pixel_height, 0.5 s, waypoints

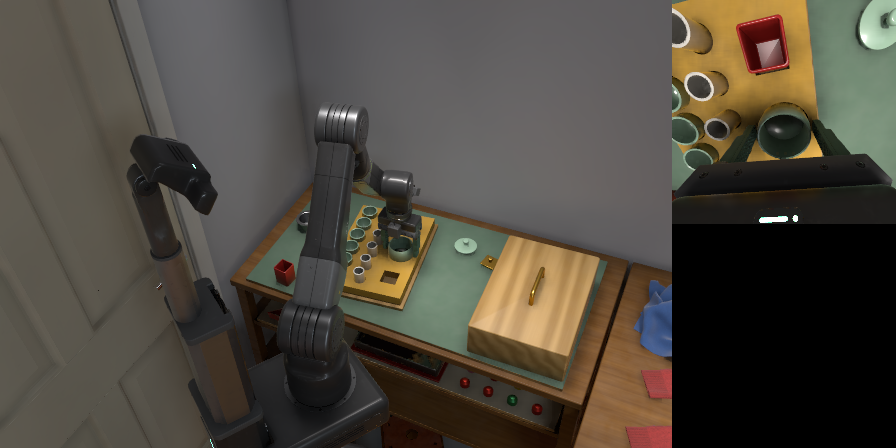R 59 1375 1428, 0 100 0, 88 0 -47, 80. Base. Camera 1445, -6 66 75, 100 9 0

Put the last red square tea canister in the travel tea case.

R398238106500500500499 B500500500
